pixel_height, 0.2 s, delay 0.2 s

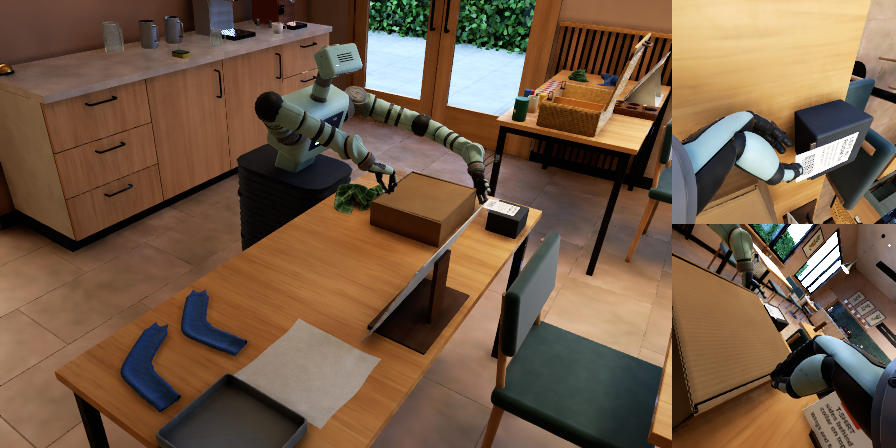R 194 806 1627, 21 98 -1, 98 -21 -6, 0, tips 12 36 104, 18 42 106, 3 43 105. L 579 891 1765, 10 0 -99, 0 -100 0, 24, tips 12 -21 104, 18 -58 105, 3 -58 105. Base. Camera 968, 1 50 87, 100 -2 0

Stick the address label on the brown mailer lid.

R387189162500500500500t501503499i499498499m500500500 L487195077500500500501t500500500i500500500m500501500 B500500500
